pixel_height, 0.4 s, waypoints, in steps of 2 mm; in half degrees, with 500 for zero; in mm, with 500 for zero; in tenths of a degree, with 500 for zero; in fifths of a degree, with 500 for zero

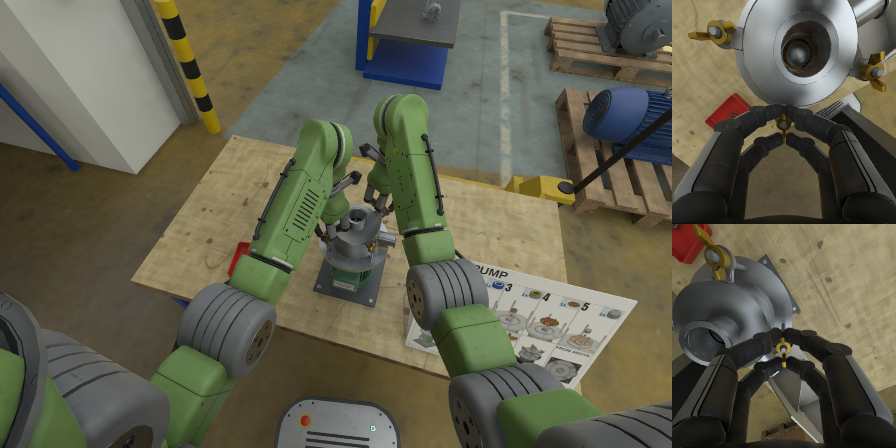R 115 611 467, 0 100 0, 75 0 66, 0, tips 19 -8 147, 18 6 146, -18 8 146, -18 -8 146. L -19 610 393, 0 100 -1, 64 -1 -77, 0, tips 18 6 146, 18 -9 147, -18 -7 145, -18 8 146. Base. Head 6 56. Camera 1644, 0 83 56, 100 0 0

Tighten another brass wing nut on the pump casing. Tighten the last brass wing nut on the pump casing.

R383203519500499500500t500500500r500500500 L327229519500499500500t500500500i500499501m500500500 B500500500
